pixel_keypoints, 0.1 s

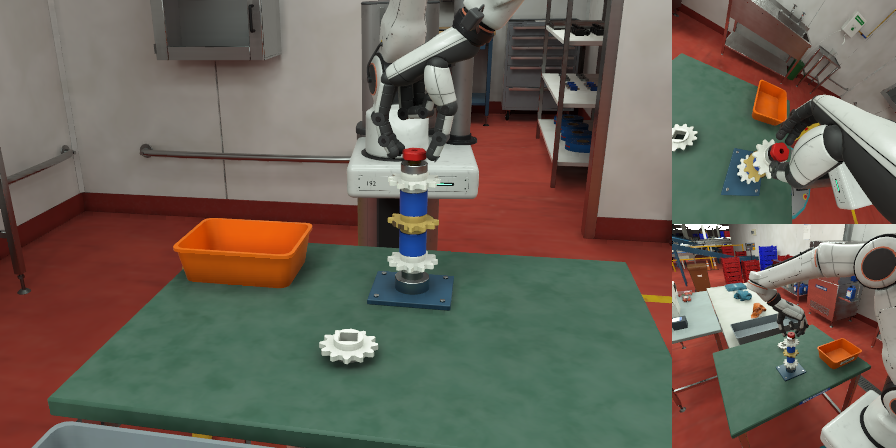R 127 -124 1060, 1 94 33, -86 -16 48, 44, tips 22 34 176, 34 99 178, 8 100 178, -14 58 94, -30 56 84. Base. Camera 517, -2 -94 -35

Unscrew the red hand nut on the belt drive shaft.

R579274500591392490564380512t500500500i500500500l500500500 B500500500
